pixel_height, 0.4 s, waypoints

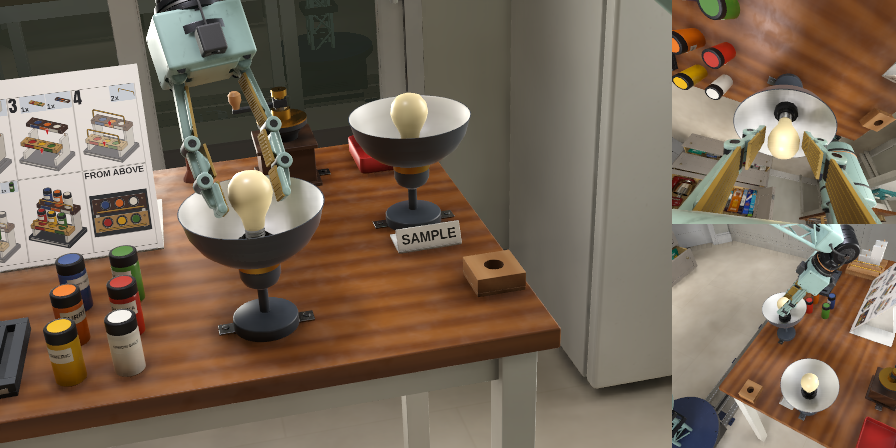R -150 502 1111, 26 81 -52, 90 -1 43, 72. Camera 703, -3 45 89, 100 7 0

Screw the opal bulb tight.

R247187204513500506500
